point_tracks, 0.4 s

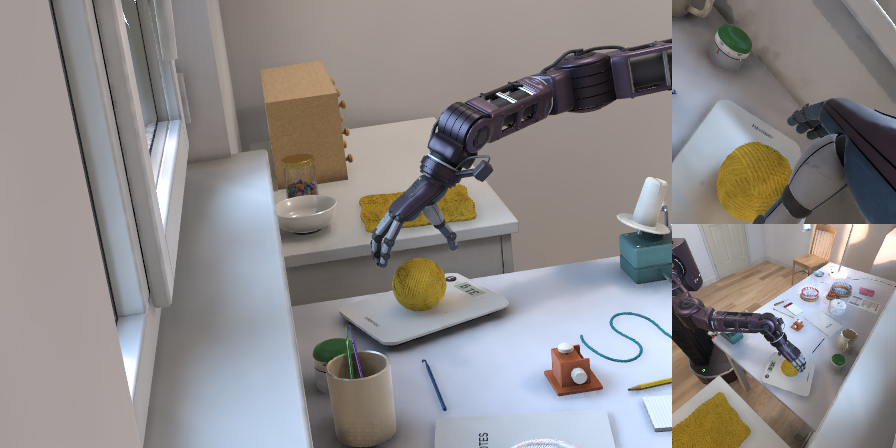R 123 46 1657, 12 94 32, -95 20 -23, 81, tips 13 -17 99, 18 96 101, 3 97 102, -11 97 98, -24 94 81. Camera 705, -12 -94 -33
0: (408.8, 177.4, 1.619)
1: (447.8, 246.6, 1.669)
2: (385.0, 260.4, 1.646)
3: (0.013, -0.017, 0.099)
4: (0.018, 0.096, 0.101)
5: (0.003, 0.097, 0.102)
6: (-0.011, 0.097, 0.098)
7: (-0.024, 0.094, 0.081)

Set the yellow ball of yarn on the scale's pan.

0: (424.5, 131.1, 1.605)
1: (463.4, 202.1, 1.656)
2: (400.5, 215.6, 1.633)
3: (0.013, -0.018, 0.099)
